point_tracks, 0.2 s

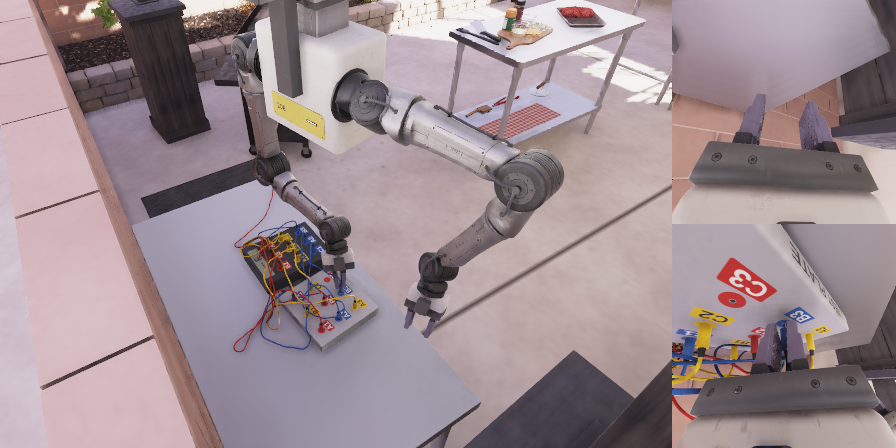R 12 183 1416, 8 96 26, 99 -11 9, 11. L 212 262 1164, -22 92 33, 86 34 -39, 44. Base. Camera 1163, -2 -73 -68
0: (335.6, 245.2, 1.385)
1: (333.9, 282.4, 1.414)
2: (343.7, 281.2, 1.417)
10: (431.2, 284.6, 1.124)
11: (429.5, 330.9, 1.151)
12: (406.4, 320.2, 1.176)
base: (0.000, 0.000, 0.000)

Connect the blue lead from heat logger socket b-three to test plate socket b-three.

0: (335.3, 246.1, 1.391)
1: (335.3, 282.9, 1.421)
2: (341.6, 282.2, 1.423)
10: (431.3, 284.6, 1.123)
11: (429.5, 330.9, 1.151)
12: (406.4, 320.2, 1.175)
